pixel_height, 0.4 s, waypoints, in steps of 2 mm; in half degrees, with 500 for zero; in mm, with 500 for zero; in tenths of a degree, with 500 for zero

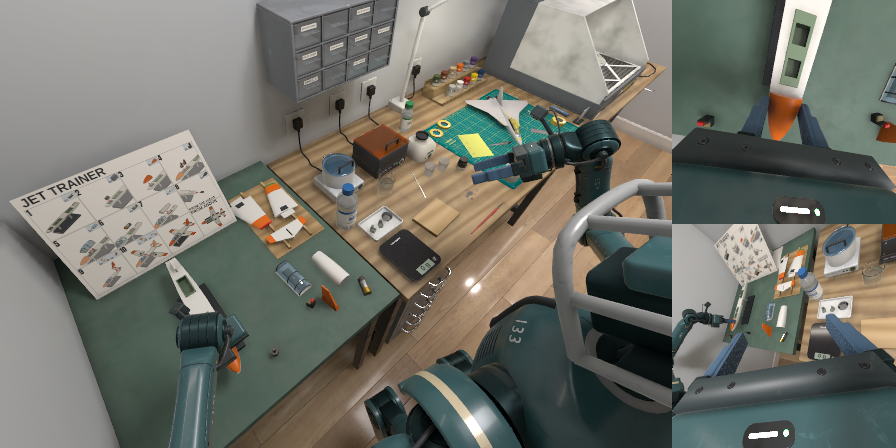R 330 473 528, -84 53 14, 41 43 81, 110. L -224 706 211, -12 98 18, 76 -2 65, 41. Base. Camera 1582, 2 78 62, 100 -2 0

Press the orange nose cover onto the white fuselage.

R478171554 L224348436499500503487
